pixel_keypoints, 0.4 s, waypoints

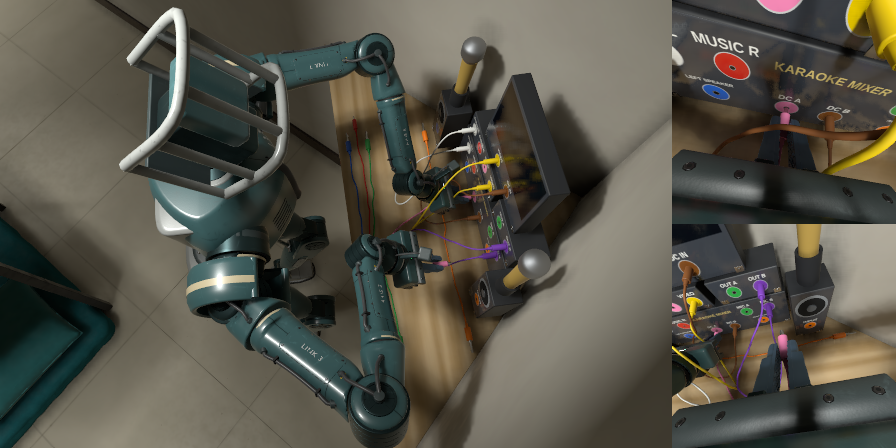R 218 87 998, 78 14 61, 12 92 -37, 10. L 338 -72 1223, 79 13 60, 12 93 -35, 11. Base. Camera 1981, -5 -35 -94

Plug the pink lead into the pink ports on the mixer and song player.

R560550500597551498599565502 L599446500629462501627453498 B500500500
